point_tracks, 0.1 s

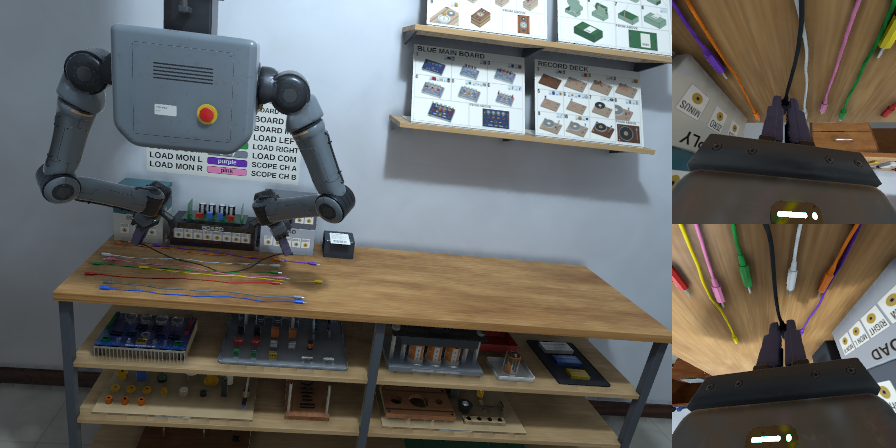R -177 97 1767, 30 85 44, -33 -35 88, 10. L -704 58 1738, -51 78 38, -26 28 -93, 10. Base. Camera 1549, 11 -94 -32
0: (274.1, 221.6, 1.713)
1: (286.8, 251.5, 1.754)
2: (284.8, 248.2, 1.780)
10: (148.5, 212.7, 1.693)
11: (133.4, 240.7, 1.725)
12: (138.8, 238.0, 1.752)
base: (0.000, 0.000, 0.000)

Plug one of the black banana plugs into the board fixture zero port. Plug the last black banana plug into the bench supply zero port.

0: (263.8, 214.8, 1.701)
1: (276.2, 243.9, 1.751)
2: (274.1, 241.9, 1.767)
10: (146.2, 211.9, 1.690)
11: (133.2, 238.7, 1.733)
12: (137.5, 237.2, 1.751)
